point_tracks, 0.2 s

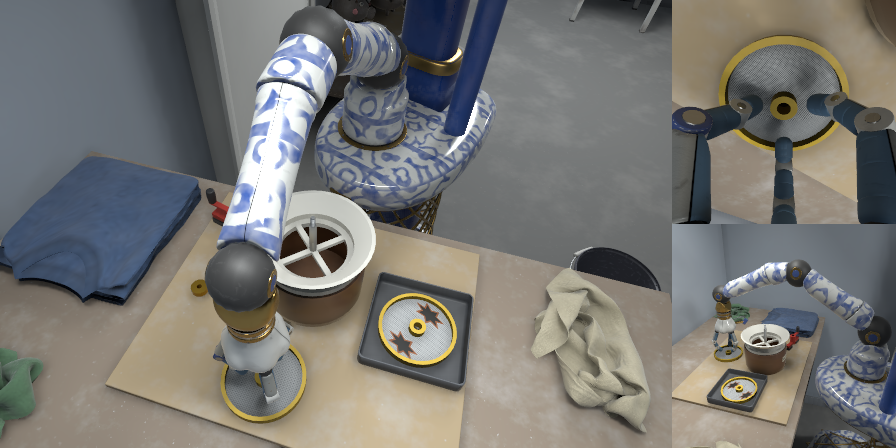R -111 220 668, -4 65 76, 99 11 -5, 45, tips 0 -30 147, 27 16 147, -27 15 147. Base. Camera 1507, 4 -65 -76
0: (253.2, 332.2, 0.576)
1: (240.1, 366.0, 0.669)
2: (282.9, 371.7, 0.666)
3: (0.000, -0.030, 0.147)
4: (0.027, 0.016, 0.147)
5: (-0.027, 0.015, 0.147)
base: (0.000, 0.000, 0.000)

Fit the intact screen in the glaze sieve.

0: (254.9, 336.8, 0.590)
1: (248.2, 370.2, 0.682)
2: (277.3, 374.1, 0.680)
3: (0.000, -0.020, 0.147)
4: (0.017, 0.010, 0.147)
5: (-0.017, 0.010, 0.147)
